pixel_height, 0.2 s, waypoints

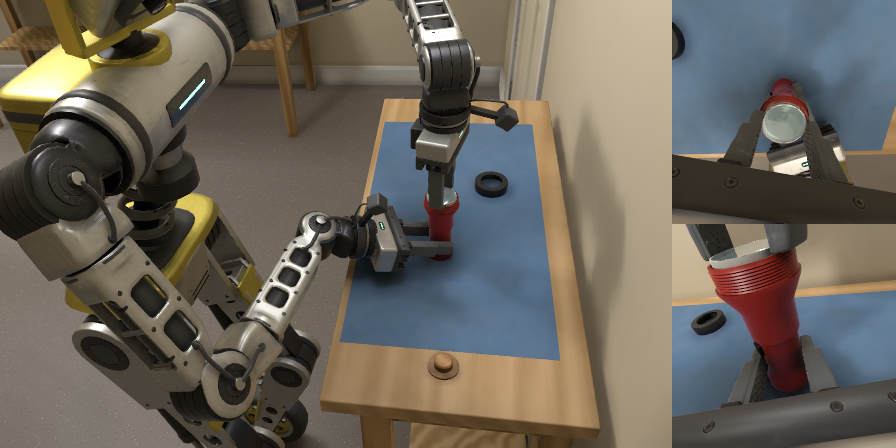R 113 695 749, 95 26 17, 18 0 -98, 34. L 112 595 749, 0 100 0, -41 0 -91, 43. Base. Camera 725, -5 65 75, 100 8 0

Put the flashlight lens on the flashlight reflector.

R440238030500500500466 L441190130500500500511 B500500500
